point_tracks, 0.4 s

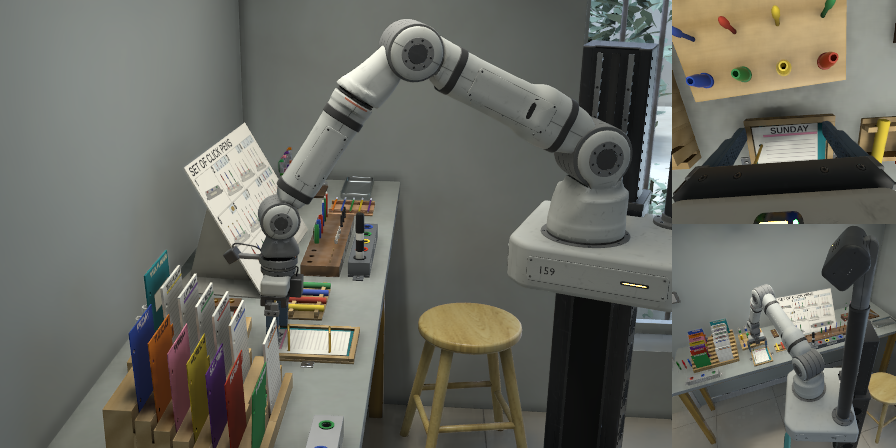R -109 200 1669, -3 95 31, 9 -30 95, 108. Base. Camera 1531, 0 -95 -32
0: (277.3, 270.5, 1.632)
1: (271.0, 345.9, 1.608)
2: (281.6, 317.0, 1.730)
base: (0.000, 0.000, 0.000)

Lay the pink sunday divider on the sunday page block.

0: (276.9, 269.2, 1.633)
1: (270.5, 344.7, 1.609)
2: (281.4, 315.6, 1.732)
